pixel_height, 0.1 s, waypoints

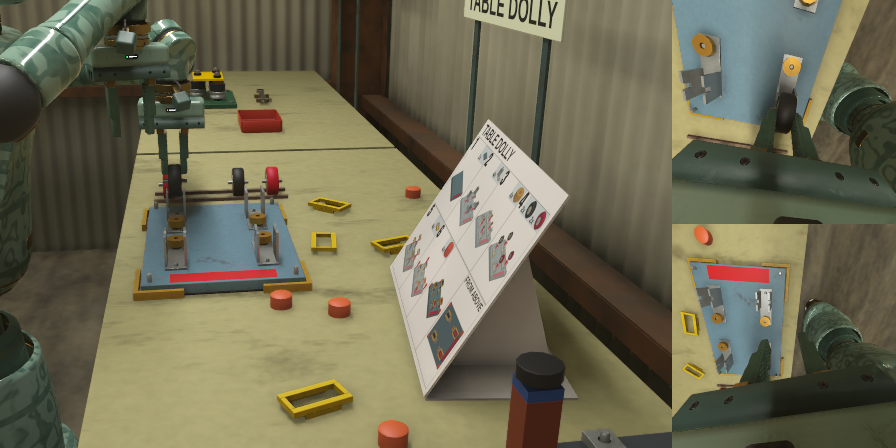R -299 262 1179, 0 100 0, -89 0 -45, 39. L -280 377 1377, 0 100 1, -99 0 -17, 22. Base. Camera 495, 1 33 94, 100 -2 0

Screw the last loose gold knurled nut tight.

R132126233500499500500 L174168114499498500478 B500500500
